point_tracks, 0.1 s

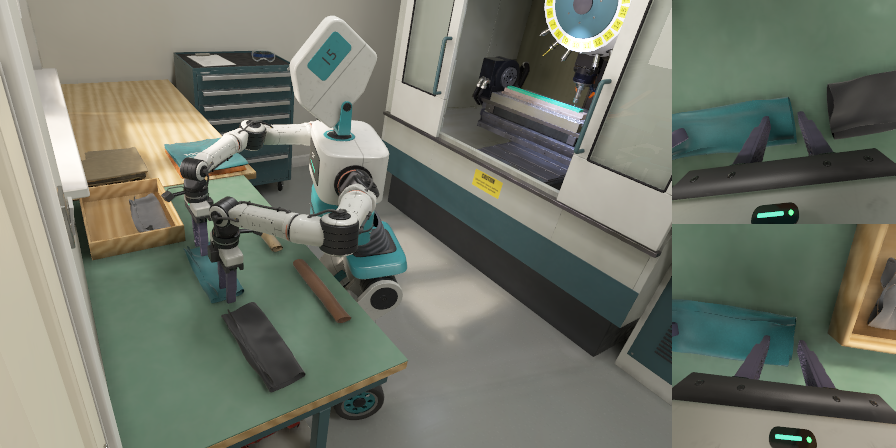R -419 71 1420, -5 88 47, -50 -43 75, 52. L -298 184 1252, -11 83 55, 49 52 -69, 52. Base. Camera 837, 8 -85 -51
0: (197.3, 211.6, 1.364)
1: (204.0, 251.4, 1.393)
2: (197.5, 240.5, 1.447)
10: (225.6, 255.6, 1.186)
11: (230.7, 298.4, 1.227)
12: (222.2, 282.1, 1.276)
base: (0.000, 0.000, 0.000)

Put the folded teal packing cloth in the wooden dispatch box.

0: (197.3, 211.9, 1.364)
1: (203.8, 251.2, 1.396)
2: (197.9, 241.3, 1.445)
10: (225.5, 255.9, 1.186)
11: (230.4, 298.0, 1.229)
12: (222.5, 283.0, 1.275)
